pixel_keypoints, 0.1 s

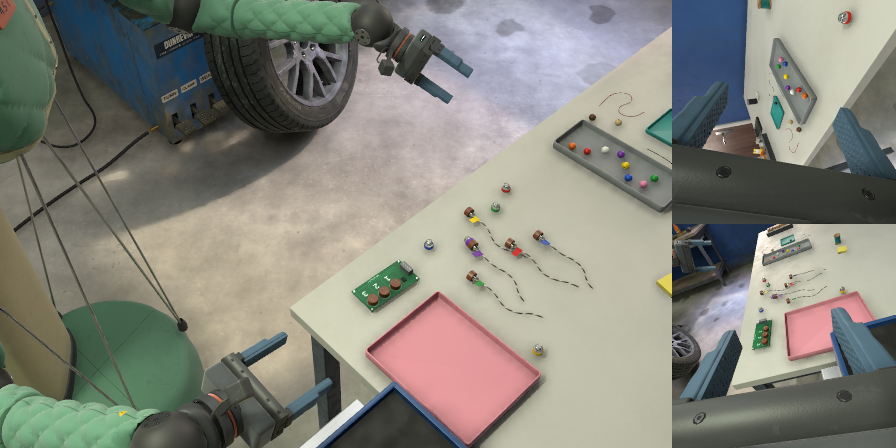R -48 187 986, 70 -36 61, 67 61 -41, 80. L 243 -284 1507, 82 57 1, -25 35 90, 93. Camera 1141, -2 -66 -75

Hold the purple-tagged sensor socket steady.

R401759511448661511493730510 L570256493619301492629280488
